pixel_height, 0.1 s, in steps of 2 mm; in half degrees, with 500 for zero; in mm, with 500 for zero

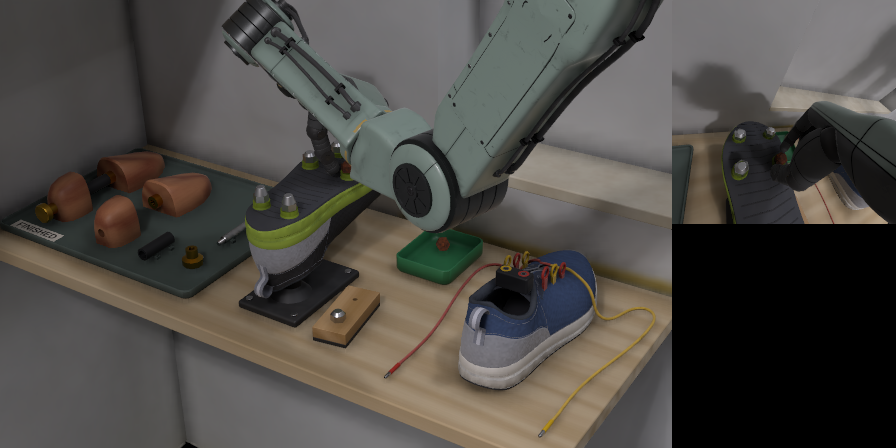R -9 672 1385, -5 99 16, 96 0 27, 13, tips 20 34 148, 20 79 150, 8 52 89, -13 48 79. Camera 1647, -2 49 87, 100 4 0

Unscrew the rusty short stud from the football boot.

R347160487500499500496t500503500i501496500m500500499r500500500
